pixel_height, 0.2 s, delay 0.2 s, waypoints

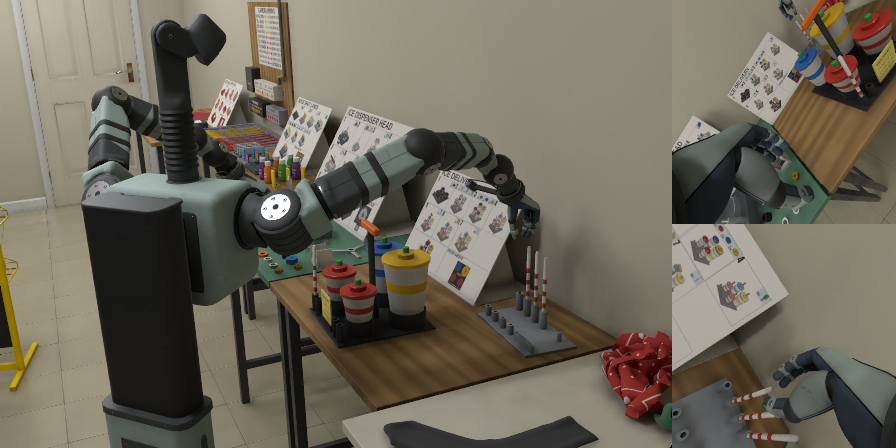R 410 592 1678, -1 100 0, 83 0 56, 22, tips 12 22 105, 20 56 106, 6 56 105, -8 34 55. L -238 585 1920, 0 100 3, -97 1 -25, 54, tips 13 -6 104, 18 -72 106, 3 -73 105, -10 -73 102. Base. Camera 813, -2 31 95, 100 5 0

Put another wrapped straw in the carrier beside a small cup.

R527235216500500500499t500500500i500500500m500500500r500500500 L257213228t500500500i500500500m500500500r500501500 B500500501
